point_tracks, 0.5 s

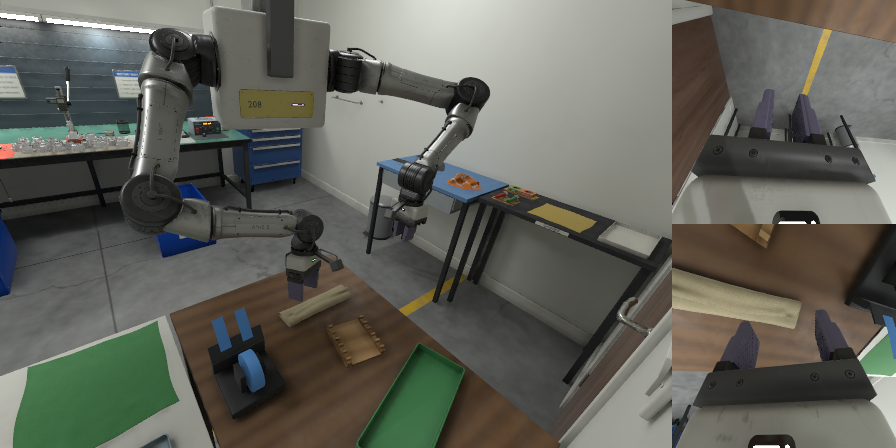R -85 170 794, -5 96 26, -39 22 -89, 70. L 199 28 884, -8 87 48, -59 -43 68, 25. Base. Camera 644, 8 -87 -48
0: (303.7, 244.6, 0.762)
1: (310.6, 280.8, 0.834)
2: (293.9, 295.0, 0.753)
10: (410.8, 195.3, 0.826)
11: (397.0, 229.3, 0.899)
12: (408.3, 236.2, 0.869)
base: (0.000, 0.000, 0.000)

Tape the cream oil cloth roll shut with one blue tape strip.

0: (271.5, 238.1, 0.745)
1: (278.1, 281.7, 0.795)
2: (278.3, 290.0, 0.707)
